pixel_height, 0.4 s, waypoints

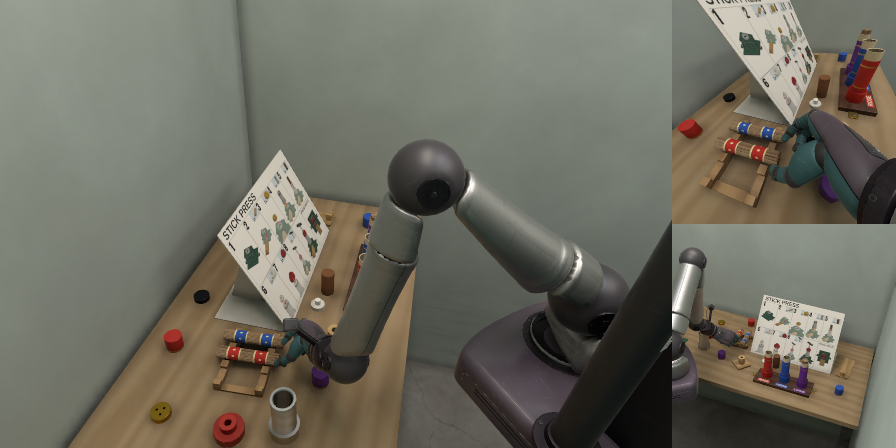R -85 769 603, -63 77 10, 16 0 99, 26, tips 15 19 125, 15 75 125, 6 44 74, -10 41 66, -21 39 60. Base. Camera 834, 2 58 81, 100 -4 0

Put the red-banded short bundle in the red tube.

R277357036500499501492t500506499i500495499m500500499r500500499l500500499
